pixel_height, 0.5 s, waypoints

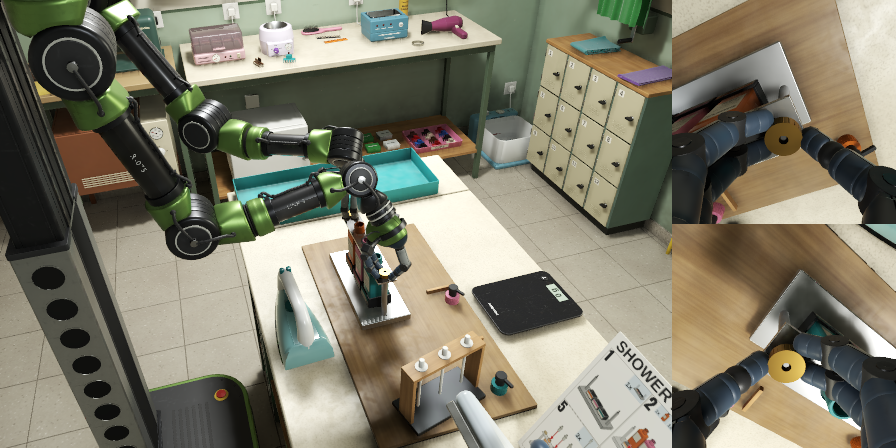R 82 840 955, -1 100 1, -85 -1 52, 17, tips 0 -18 145, 12 15 146, -12 18 146. L 15 839 1188, -1 100 -1, 21 1 98, 17, tips 0 19 145, 12 -16 147, -12 -15 147. Base. Camera 1006, -2 59 81, 100 3 0

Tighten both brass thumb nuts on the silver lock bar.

R384271168499610500484t500509496i500494498m500493498 L352211168500591499485t500491497i500506498m500506498 B500500500
